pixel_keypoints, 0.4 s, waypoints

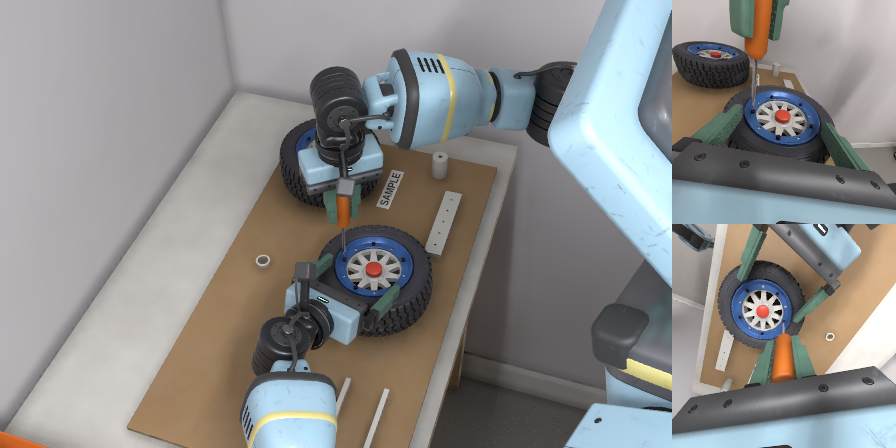R 10 -19 1222, 3 68 73, -95 24 -18, 22. L 35 82 1253, 53 -43 73, 84 38 -39, 110. Base. Camera 1078, -4 -68 -74

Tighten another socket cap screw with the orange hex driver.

R503391500509469505501492495 L480640502559608503488558503 B500500500
